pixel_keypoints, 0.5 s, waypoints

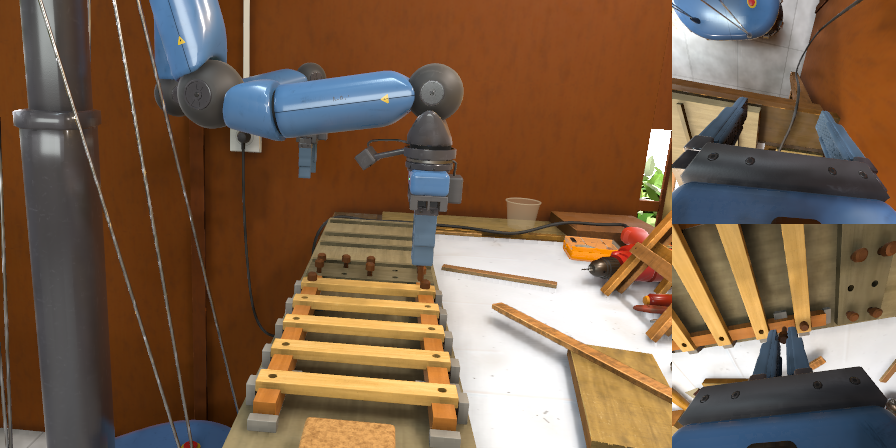R 122 43 815, -4 97 24, 9 -24 97, 13. L -71 -135 1445, -4 97 23, 9 -22 97, 94. Base. Camera 349, 4 -97 -24

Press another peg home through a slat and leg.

R600425446594561454593554440 L472346500 B500500500
